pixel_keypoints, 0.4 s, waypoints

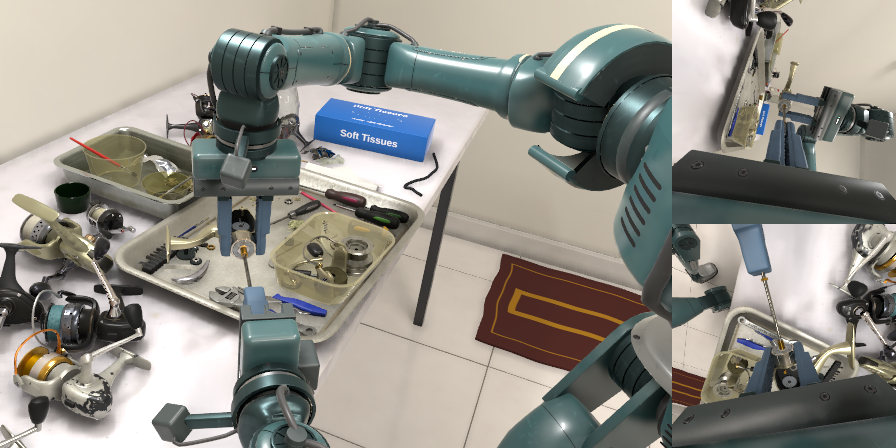R -107 22 744, -11 86 51, -97 3 -25, 28. L -83 80 658, -21 -52 83, 10 -86 -51, 2. Camera 530, 10 -86 -51

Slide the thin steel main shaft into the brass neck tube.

R410384501415525496397526505 L431712538417582534416603530
